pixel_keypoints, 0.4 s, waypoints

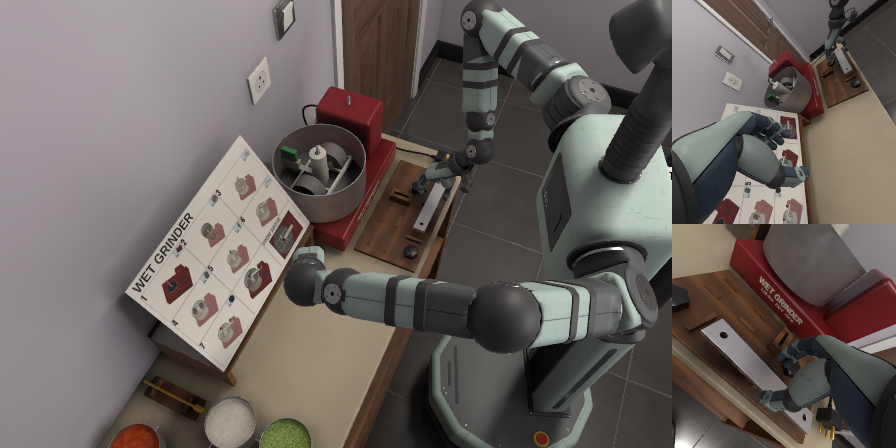R 262 -80 1501, 6 66 75, -90 -29 33, 46, tips 13 10 105, 20 68 106, 6 69 105, -8 34 55. L -36 105 1059, 3 55 84, 9 83 -55, 45, tips 12 -11 104, 18 -68 106, 3 -68 105, -10 -69 102. Base. Camera 2085, -4 -55 -83

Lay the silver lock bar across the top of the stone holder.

R601414518605467521585457516t500500500i500500500m500500500r500500500 L477531500482603500480558500t500500500i500500500m501500500r500500500 B500500500
